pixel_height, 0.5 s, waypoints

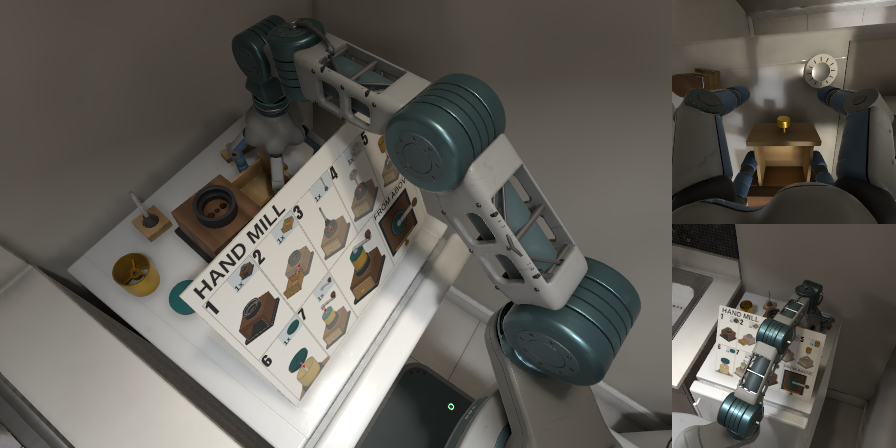R -80 640 485, 0 100 0, 9 0 -100, 118, tips 0 -70 157, 70 0 157, 0 67 158, -67 0 158. Base. Camera 696, 4 87 49, 100 -5 0

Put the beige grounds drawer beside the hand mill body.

R274168056500499500485t500500500i500500500m500471497r527500497 B500500500
